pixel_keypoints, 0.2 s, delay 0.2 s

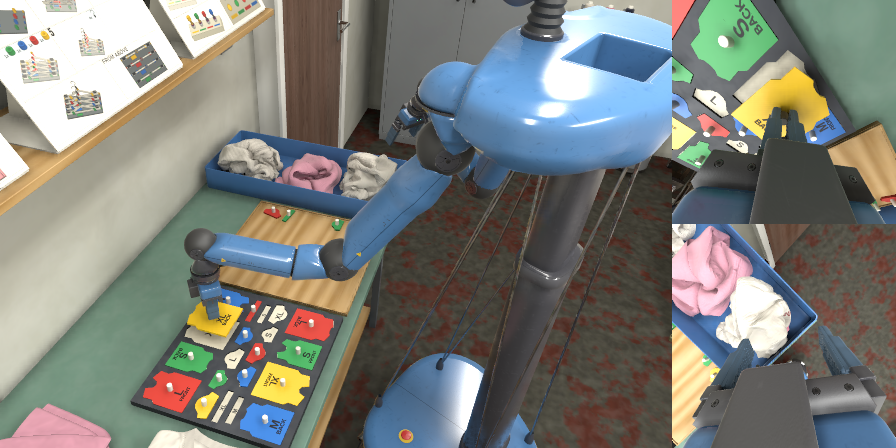R 216 -291 1807, -28 50 82, 80 -35 49, 94. L -313 222 1387, -2 79 62, -37 -58 72, 11. Base. Camera 1105, 2 -79 -62

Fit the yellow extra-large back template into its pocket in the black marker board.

R578331500 L367585493372631491374640497
